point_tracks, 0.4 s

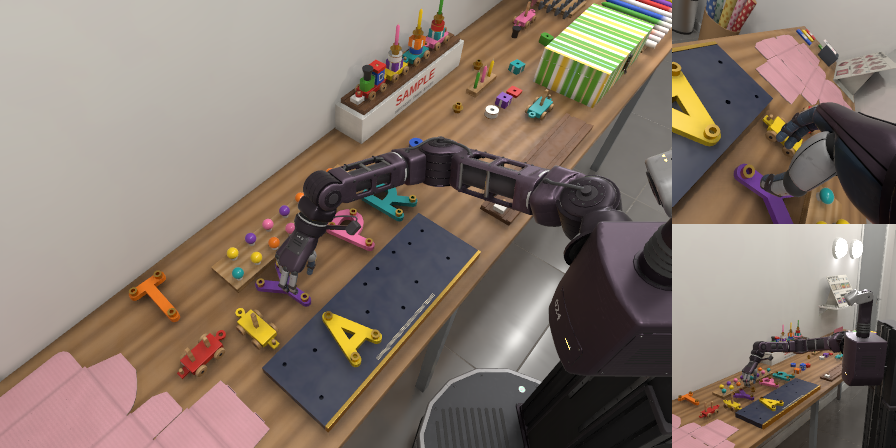R -72 114 1039, 0 63 78, -61 61 -50, 40, tips 13 13 105, 20 66 106, 5 65 105, -8 34 56, -17 33 50. Base. Camera 994, -1 -61 -79
0: (296.5, 243.4, 0.946)
1: (309.5, 268.8, 1.054)
2: (290.4, 288.4, 1.024)
3: (0.013, 0.013, 0.105)
4: (0.020, 0.066, 0.106)
5: (0.005, 0.065, 0.105)
6: (-0.008, 0.034, 0.056)
7: (-0.017, 0.033, 0.050)
base: (0.000, 0.000, 0.000)

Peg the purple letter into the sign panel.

0: (287.0, 244.8, 0.974)
1: (300.6, 268.3, 1.083)
2: (282.1, 287.6, 1.054)
5: (0.005, 0.066, 0.106)
